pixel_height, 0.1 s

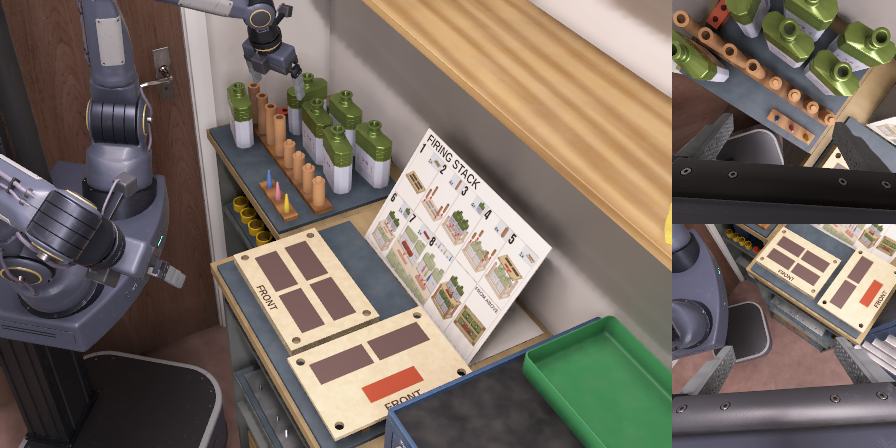R -275 860 848, 21 84 50, 93 0 -38, 110. L -116 1002 1565, 15 97 22, 83 0 -56, 110. Base. Camera 1300, 1 67 74, 100 -1 0

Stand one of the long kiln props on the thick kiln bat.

R141267440500500500500 L277086288500495500460 B500500500
